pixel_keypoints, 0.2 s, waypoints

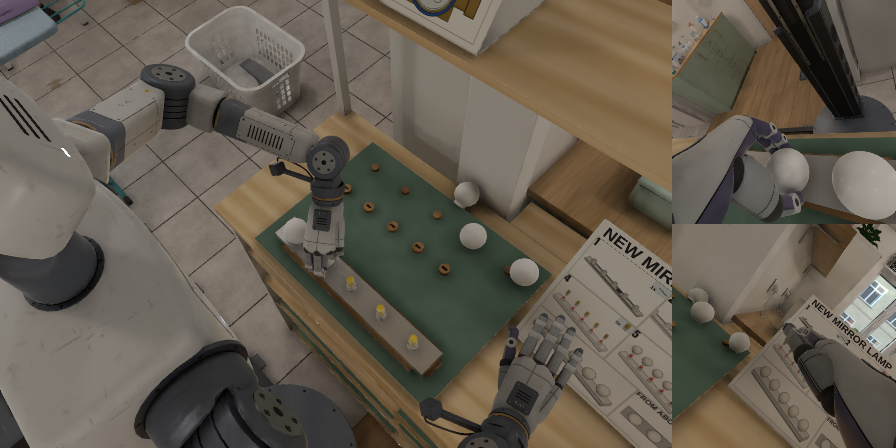R 306 244 855, 37 11 92, 46 -89 -8, 30, tips 55 104 75, 27 143 97, 4 153 102, -17 145 97, -40 123 85. L -28 64 1077, 12 51 85, 22 -85 48, 46, tips 14 -16 124, 24 -77 125, 6 -77 125, -10 -42 56, -22 -42 51. Base. Camera 1022, -12 -51 -85

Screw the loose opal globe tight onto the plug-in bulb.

R680739500676739500691700500t500500500i500499501m500500500r500500500l500500500 L476501498493532492476559506t501483497i499508499m500507498r500500500l500500500 B500500500
